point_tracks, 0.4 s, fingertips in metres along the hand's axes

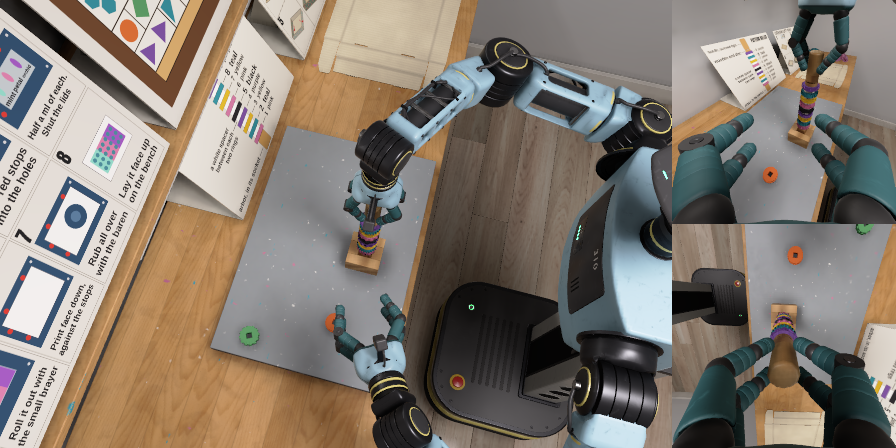R 68 -27 1062, -2 38 93, -98 -20 6, 18, tips 18 -17 131, 19 17 131, -19 17 131, -19 -17 131. L 48 154 1006, -23 -70 68, 97 -22 10, 63, tips 19 40 131, 19 -39 131, -19 -39 131, -19 40 131. Base. Camera 1264, 1 -38 -93
0: (377.7, 179.2, 0.951)
1: (382.4, 210.3, 1.061)
2: (361.9, 206.2, 1.063)
3 thumb: (0.018, -0.017, 0.131)
4 index: (0.019, 0.017, 0.131)
5 middle: (-0.019, 0.017, 0.131)
6 ring: (-0.019, -0.017, 0.131)
10: (382.2, 371.8, 0.924)
11: (385.6, 306.1, 1.010)
12: (339.7, 317.3, 1.002)
13 thumb: (0.019, 0.040, 0.131)
14 index: (0.019, -0.039, 0.131)
15 middle: (-0.019, -0.039, 0.131)
16 ring: (-0.019, 0.040, 0.131)
base: (0.000, 0.000, 0.000)

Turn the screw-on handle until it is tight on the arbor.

0: (377.6, 178.9, 0.951)
1: (378.9, 201.0, 1.068)
2: (365.6, 215.4, 1.057)
6 ring: (-0.019, -0.018, 0.131)
10: (382.1, 372.0, 0.925)
11: (385.6, 306.3, 1.010)
12: (339.5, 317.4, 1.002)
14 index: (0.019, -0.040, 0.131)
15 middle: (-0.019, -0.040, 0.131)
